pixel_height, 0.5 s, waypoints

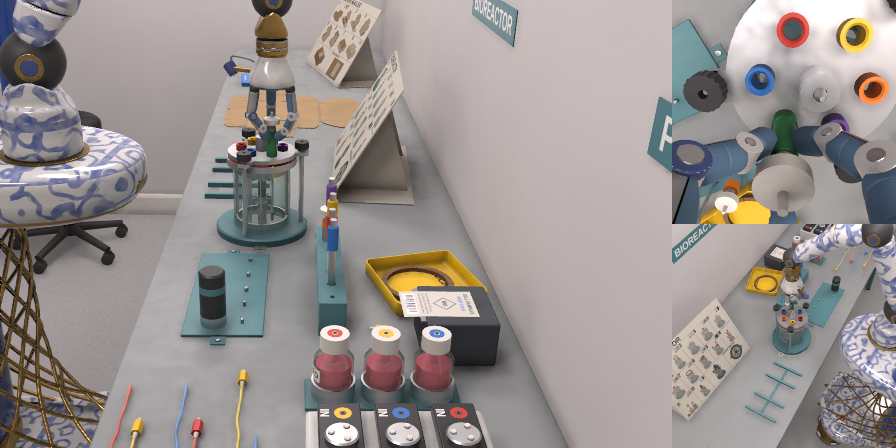R -109 449 1419, 0 100 -2, 80 1 60, 12, tips 0 -14 147, 13 7 146, -12 6 146. Base. Camera 668, 1 41 91, 100 -3 0

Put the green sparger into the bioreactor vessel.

R271132219500500500523t500486501i511507501m488507501 B500500500
